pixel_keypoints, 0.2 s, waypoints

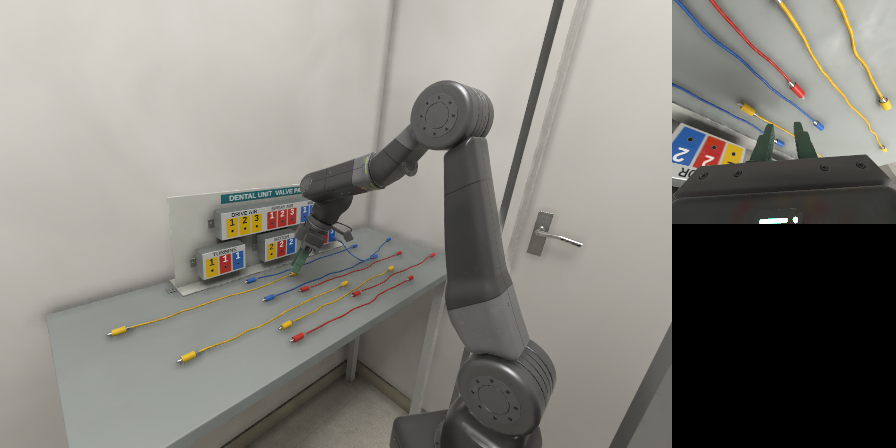R -111 115 846, -49 84 23, 12 32 -94, 27. Base. Camera 1298, 8 -95 -31

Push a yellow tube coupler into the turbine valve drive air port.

R470515459448567452450579451 B500500500
